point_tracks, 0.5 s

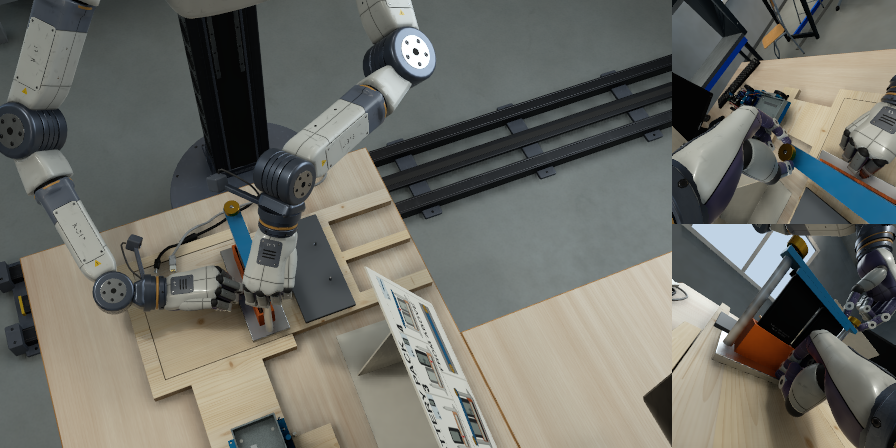R -182 127 1419, 64 31 70, 76 -40 -51, 0, tips 21 44 80, 17 48 124, 6 44 74, -10 40 66, -23 39 60. L -119 111 1252, -3 49 87, 22 -85 48, 10, tips 9 -28 124, 20 -62 125, 6 -45 70, -10 -42 62, -22 -41 56. Camera 1340, 2 -49 -87
0: (186.2, 274.3, 1.335)
1: (232.7, 293.6, 1.424)
2: (240.2, 289.8, 1.414)
3: (0.021, 0.044, 0.080)
4: (0.017, 0.048, 0.124)
5: (0.006, 0.044, 0.074)
6: (-0.010, 0.040, 0.066)
7: (-0.023, 0.039, 0.060)
10: (257.7, 257.7, 1.147)
11: (264.6, 282.7, 1.259)
12: (259.6, 299.3, 1.244)
13: (0.009, -0.028, 0.124)
14: (0.020, -0.062, 0.125)
15: (0.006, -0.045, 0.070)
16: (-0.010, -0.042, 0.062)
17: (-0.022, -0.041, 0.056)

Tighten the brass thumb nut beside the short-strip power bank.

0: (187.1, 276.8, 1.345)
1: (232.4, 296.0, 1.435)
2: (240.0, 292.3, 1.425)
3: (0.021, 0.045, 0.080)
4: (0.020, 0.033, 0.117)
5: (0.006, 0.044, 0.075)
6: (-0.010, 0.040, 0.067)
10: (258.4, 259.8, 1.147)
11: (264.5, 287.2, 1.257)
12: (261.2, 298.2, 1.247)
13: (0.006, -0.043, 0.122)
14: (0.025, -0.049, 0.121)
15: (0.006, -0.045, 0.069)
16: (-0.010, -0.042, 0.061)
17: (-0.021, -0.041, 0.055)
